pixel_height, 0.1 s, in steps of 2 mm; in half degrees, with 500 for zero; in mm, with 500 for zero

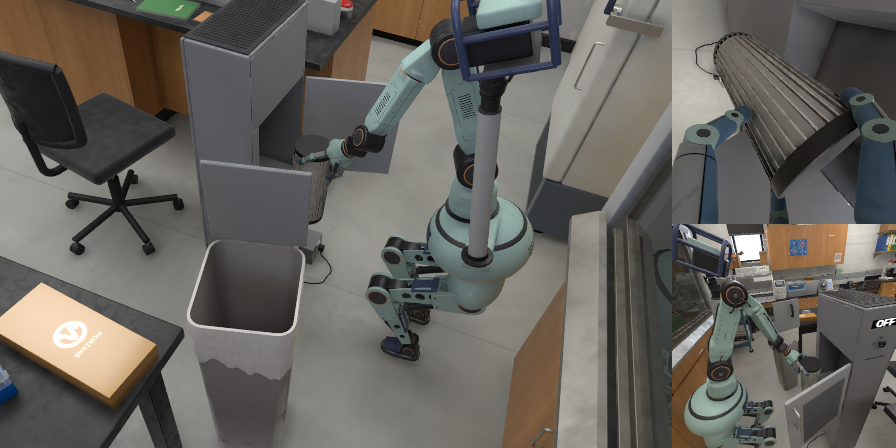R 60 1090 1348, -48 75 45, -54 -66 52, 117, tips 0 -51 151, 72 32 146, -65 25 150. Camera 1869, 7 71 70, 100 -10 0

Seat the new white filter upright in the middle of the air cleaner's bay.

R319148406501496500485t500506499i462490505m541497502
